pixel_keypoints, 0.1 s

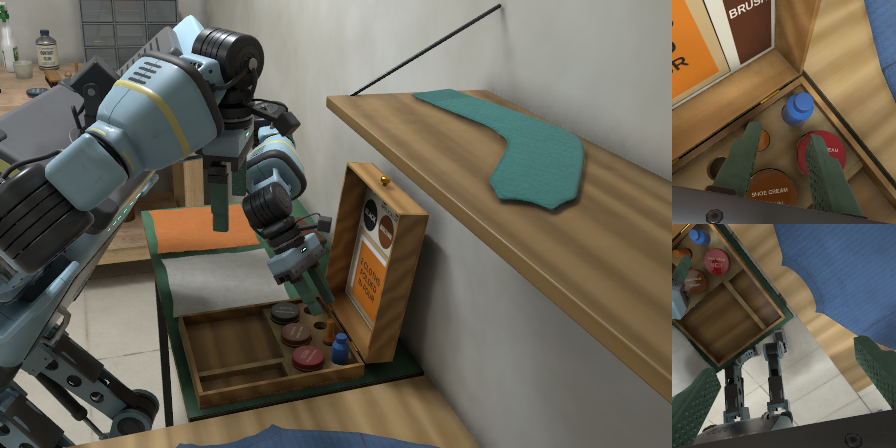R -151 -28 941, -6 89 45, -7 44 -89, 110. L -27 148 1234, 47 87 12, -47 37 -80, 37. Base. Camera 799, 6 -89 -44

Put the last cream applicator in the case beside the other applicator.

L445513528466604527481587522
